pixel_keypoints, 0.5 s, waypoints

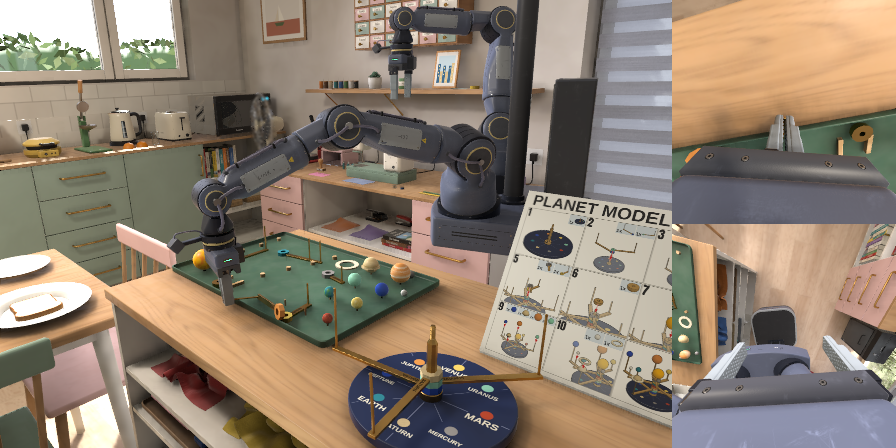R 209 -414 1583, 3 96 29, 46 -27 85, 110. L -230 158 1054, 8 95 31, -46 -24 85, 3. Base. Camera 1317, -3 -96 -29

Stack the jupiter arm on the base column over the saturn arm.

R564247500556307500570304500 L382512491389589489391593494 B500500500
